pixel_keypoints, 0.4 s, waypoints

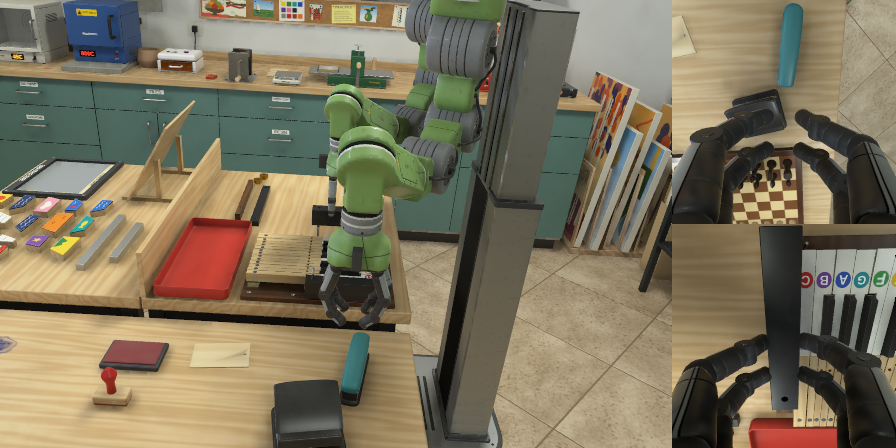R 8 -38 1329, -5 89 44, -1 44 -90, 23, tips 18 -20 145, 18 20 146, -18 19 146, -18 -20 146. L 28 138 860, -5 89 45, 99 10 -8, 18, tips 19 17 147, 18 -17 146, -18 -17 146, -18 17 146. Base. Camera 677, 6 -89 -45

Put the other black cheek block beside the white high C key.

R505412503502477498502485508t500525488i500462479m500463480r500537480 L522530500t500500500i500499500m500500500r500501500 B500500500
